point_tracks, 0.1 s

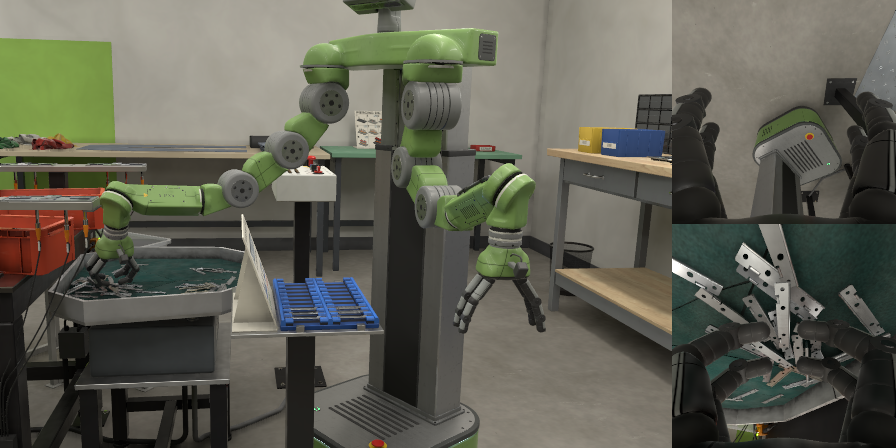R -603 157 1745, -22 87 44, -81 9 -58, 21, tips 18 -18 131, 18 19 131, -18 19 131, -18 -19 131. L 306 185 1218, -2 98 18, -99 0 -11, 126, tips 18 74 147, 18 -74 147, -18 -74 147, -18 74 147. Base. Camera 514, 2 -98 -18
0: (113.9, 243.3, 1.692)
1: (118.5, 280.4, 1.757)
2: (102.9, 282.5, 1.733)
3: (0.018, -0.018, 0.131)
4: (0.018, 0.019, 0.131)
5: (-0.018, 0.019, 0.131)
6: (-0.018, -0.019, 0.131)
10: (502.6, 259.5, 1.196)
11: (460.2, 322.3, 1.210)
12: (535.5, 321.2, 1.226)
13: (0.018, 0.074, 0.147)
14: (0.018, -0.074, 0.147)
15: (-0.018, -0.074, 0.147)
16: (-0.018, 0.074, 0.147)
base: (0.000, 0.000, 0.000)

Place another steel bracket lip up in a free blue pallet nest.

0: (113.7, 247.9, 1.695)
1: (116.5, 285.0, 1.758)
2: (104.4, 286.7, 1.739)
3: (0.018, -0.014, 0.131)
4: (0.018, 0.014, 0.131)
5: (-0.018, 0.014, 0.131)
6: (-0.018, -0.014, 0.131)
10: (502.4, 259.6, 1.196)
11: (460.0, 322.3, 1.210)
12: (535.4, 321.2, 1.226)
